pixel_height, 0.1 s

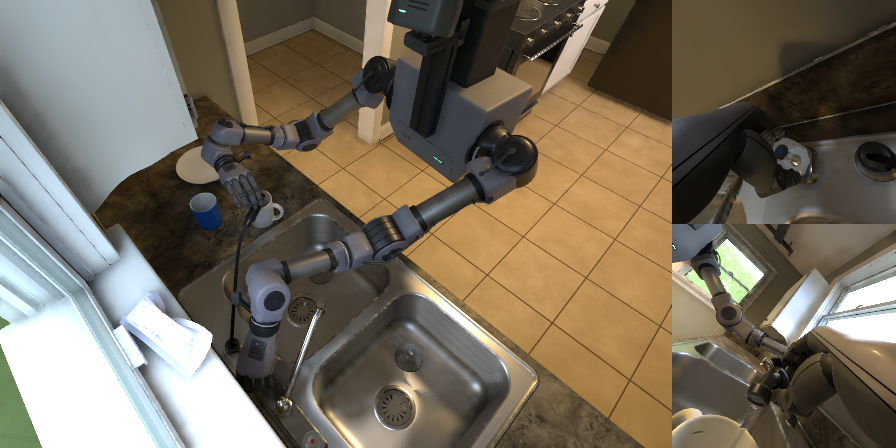R -214 798 701, 44 63 -64, 36 -77 -52, 26, tips 14 27 124, 22 68 126, 5 68 125, -12 61 121, -31 62 110. L -174 900 279, 1 100 0, 31 0 95, 34, tips 16 -21 124, 23 -71 125, 5 -68 125, -12 -65 122, -32 -65 109. Base. Camera 950, 1 78 62, 100 -1 0

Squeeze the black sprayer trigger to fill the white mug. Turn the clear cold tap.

R254202152500500500485t508541481i498471489m500488495r500500500l500500500 L253369050500508501485t513456481i498527491m499512495r500500500l500500500 B500500500
